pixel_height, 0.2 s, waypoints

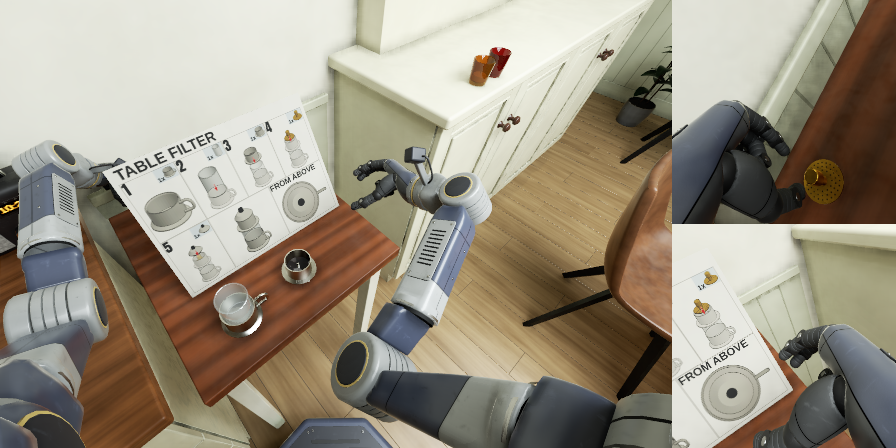R 50 475 475, -80 60 11, 13 0 99, 78, tips 15 0 124, 24 93 125, 6 93 125, -10 40 66, -21 39 60. L -508 569 536, 0 100 0, 11 0 -99, 19, tips 15 -23 124, 16 -70 125, 6 -44 75, -10 -40 66, -21 -39 59. Base. Camera 632, 0 78 62, 100 0 0

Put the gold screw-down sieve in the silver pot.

R358188157500500500501t500500500i500500500m500500500r500500500l501500499 L136200054500500500501t500500500i500500500m500500500r500500500l501500501 B500500500
